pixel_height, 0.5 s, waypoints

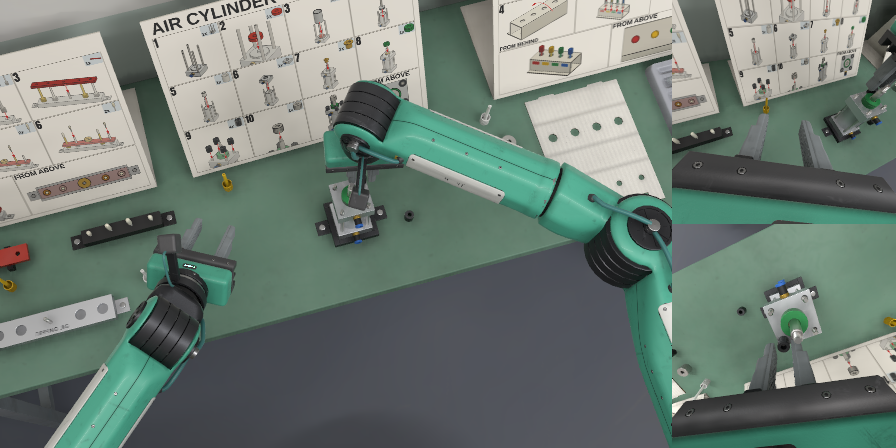R 35 1222 461, -1 100 0, -100 -1 -8, 19. L -181 1182 357, 18 57 80, 97 1 -23, 38. Camera 1373, 0 95 30, 100 0 0

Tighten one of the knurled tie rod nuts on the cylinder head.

R360174148500435500481 L212231191
